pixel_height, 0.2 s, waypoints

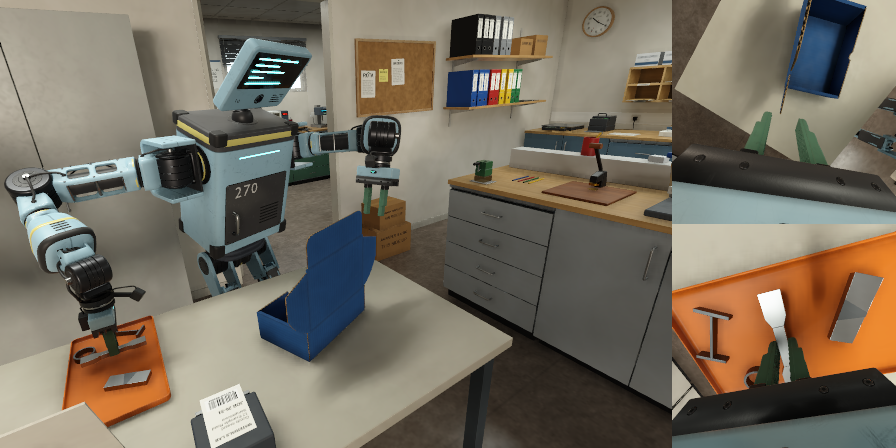R -579 564 703, -1 100 0, 54 0 -84, 14. L 91 315 931, -13 97 -20, -81 1 58, 35. Base. Camera 607, -2 35 94, 100 5 0

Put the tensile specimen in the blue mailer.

R126335073500512500487 L373210293
